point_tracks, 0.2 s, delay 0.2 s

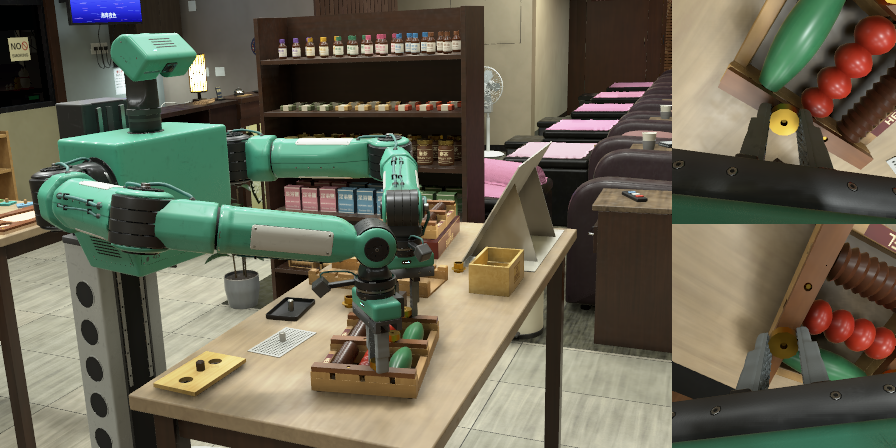R 72 232 1322, 5 97 24, -31 -21 93, 25. L 137 171 1555, 5 97 24, -99 8 -14, 25. Base. Camera 608, -5 -97 -24
0: (374.5, 293.3, 1.292)
1: (382.4, 365.7, 1.301)
2: (372.7, 355.7, 1.342)
10: (402.5, 251.1, 1.526)
11: (392.9, 310.3, 1.551)
12: (415.0, 308.1, 1.558)
base: (0.000, 0.000, 0.000)

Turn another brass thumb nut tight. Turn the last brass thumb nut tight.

0: (374.4, 293.4, 1.292)
1: (384.4, 367.5, 1.294)
2: (370.6, 354.2, 1.349)
10: (402.3, 251.2, 1.526)
11: (389.1, 310.9, 1.549)
12: (418.3, 307.6, 1.560)
